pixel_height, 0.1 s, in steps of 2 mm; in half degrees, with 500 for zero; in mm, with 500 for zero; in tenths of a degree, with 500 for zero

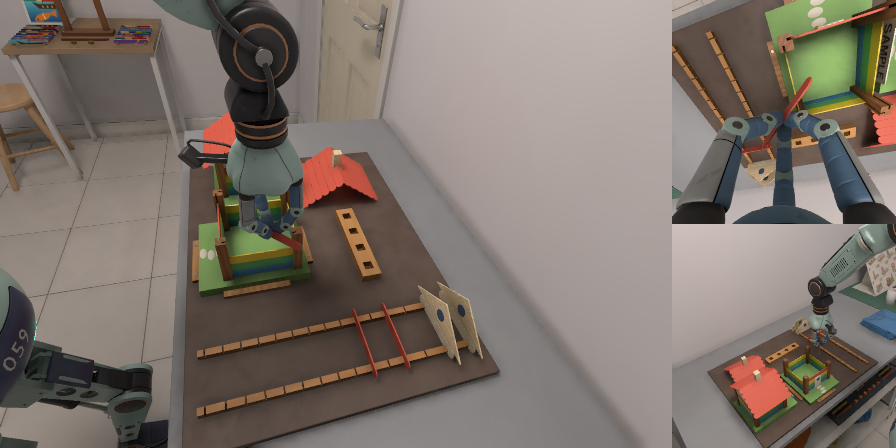R -68 361 356, 1 100 -1, 50 0 87, 0, tips 0 -9 146, 5 3 146, -5 3 145. Base. Camera 1320, 6 70 71, 100 -8 0

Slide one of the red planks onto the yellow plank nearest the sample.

R264213479500481501529t500524484i473484474m528483475
